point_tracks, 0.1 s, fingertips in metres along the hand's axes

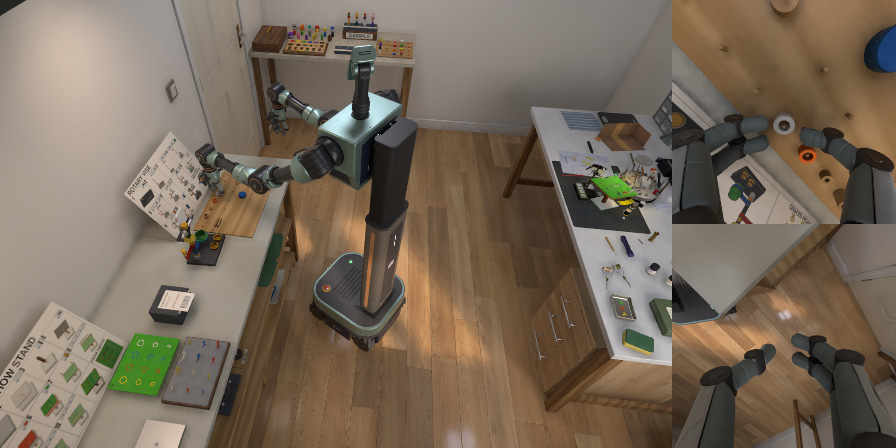R -290 -487 2132, 0 66 75, -73 -52 45, 17, tips 0 -18 146, 12 16 147, -12 16 147. L -569 -153 1947, 0 66 75, 68 55 -49, 30, tips 0 24 129, 12 -23 131, -12 -23 131. Base. Camera 1384, 0 -66 -75
0: (277.7, 111.0, 2.041)
1: (282.3, 132.2, 2.123)
2: (277.7, 129.3, 2.140)
3 thumb: (0.000, -0.018, 0.146)
4 index: (0.012, 0.016, 0.147)
5 middle: (-0.012, 0.016, 0.147)
10: (211.0, 172.4, 1.857)
11: (219.5, 193.9, 1.935)
12: (214.1, 188.6, 1.959)
13 thumb: (0.000, 0.024, 0.129)
14 index: (0.012, -0.023, 0.131)
15 middle: (-0.012, -0.023, 0.131)
base: (0.000, 0.000, 0.000)

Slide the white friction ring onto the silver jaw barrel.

0: (277.6, 111.0, 2.041)
1: (282.4, 132.2, 2.123)
2: (277.6, 129.3, 2.140)
4 index: (0.012, 0.017, 0.147)
5 middle: (-0.012, 0.017, 0.147)
10: (211.7, 175.0, 1.868)
11: (220.1, 196.3, 1.946)
12: (214.6, 191.0, 1.970)
14 index: (0.012, -0.022, 0.130)
15 middle: (-0.012, -0.023, 0.130)
